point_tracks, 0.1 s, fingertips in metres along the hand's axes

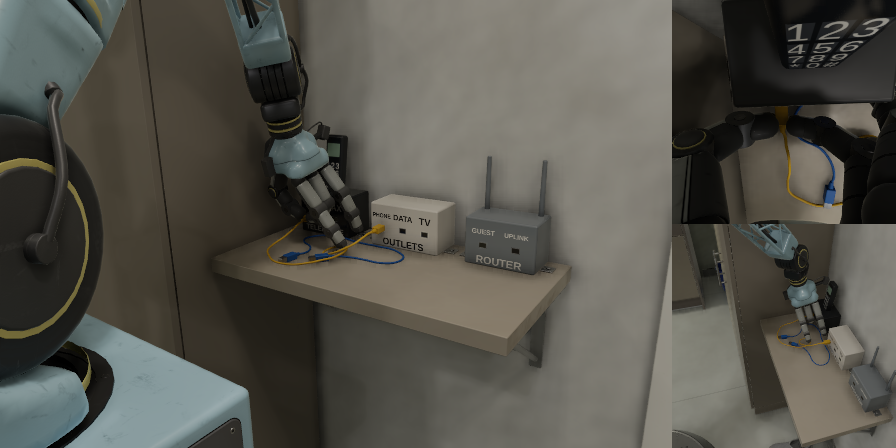R -54 -10 1057, 17 84 51, 74 23 -63, 6, tips 0 -17 159, 30 95 176, 0 12 160, -30 108 170. Camera 329, -3 -96 -29
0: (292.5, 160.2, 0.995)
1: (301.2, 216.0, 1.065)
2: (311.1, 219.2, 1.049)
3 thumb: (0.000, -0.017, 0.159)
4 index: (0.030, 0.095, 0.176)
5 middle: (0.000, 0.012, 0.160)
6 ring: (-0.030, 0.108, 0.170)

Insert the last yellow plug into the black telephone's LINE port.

0: (296.2, 160.1, 1.001)
1: (305.5, 216.0, 1.069)
2: (313.0, 218.5, 1.056)
3 thumb: (0.000, 0.001, 0.147)
4 index: (0.030, 0.094, 0.176)
5 middle: (0.000, -0.014, 0.142)
